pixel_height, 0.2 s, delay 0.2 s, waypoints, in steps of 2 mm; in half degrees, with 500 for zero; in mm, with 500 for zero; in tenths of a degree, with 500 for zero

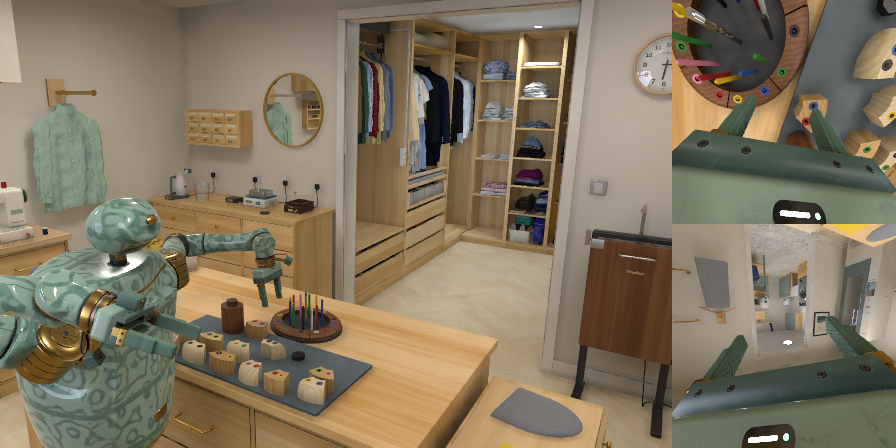R -243 375 767, 95 29 -10, 4 21 98, 110. L -217 682 1715, 15 99 -6, -46 2 -89, 75. Base. Camera 1671, 0 23 97, 100 -1 0

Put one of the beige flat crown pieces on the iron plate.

R180339648500500500500 L257312479508510516500 B500500500
